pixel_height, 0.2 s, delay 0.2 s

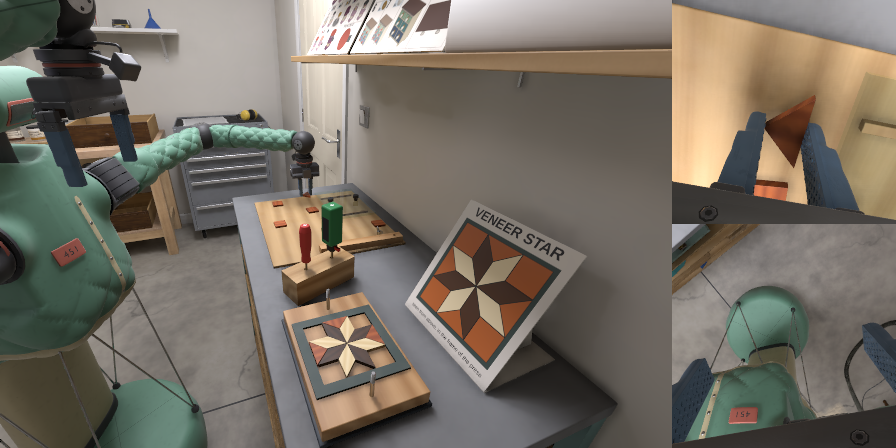R -345 142 473, 0 100 0, -2 0 -100, 110. L -125 502 1271, 0 100 0, 95 0 31, 28. Camera 553, 0 45 89, 100 0 0

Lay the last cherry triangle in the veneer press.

R104164410500500500500 L315190087500500500473
